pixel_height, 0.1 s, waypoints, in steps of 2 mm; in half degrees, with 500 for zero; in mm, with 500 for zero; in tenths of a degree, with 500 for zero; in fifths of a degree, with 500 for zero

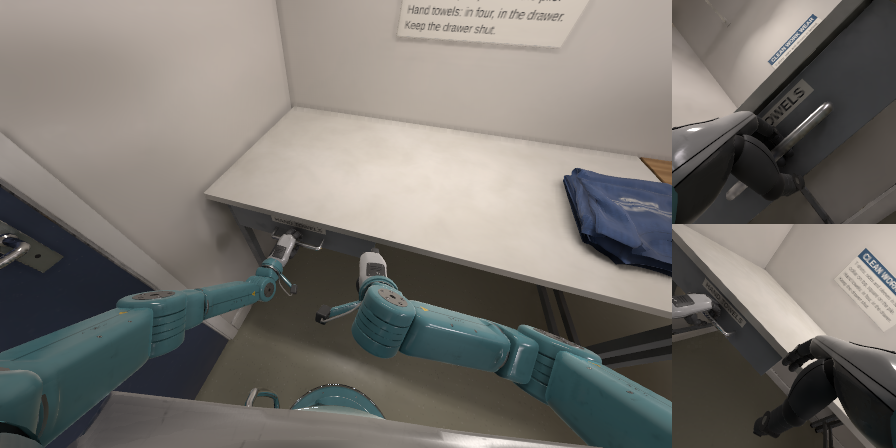R 70 482 232, 3 98 17, 17 -18 97, 84, tips 15 -3 124, 21 96 125, 4 97 126. L -136 653 471, 23 65 73, -20 76 -62, 23, tips 16 -19 124, 22 -60 123, 4 -54 120. Base. Head 5 50. Camera 1350, 0 77 64, 100 0 0

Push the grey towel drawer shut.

R365280434499499500501t500500500i500500500m500500500 L298238349500500500520t499497501i499482503m501469507 B500500500 E499500
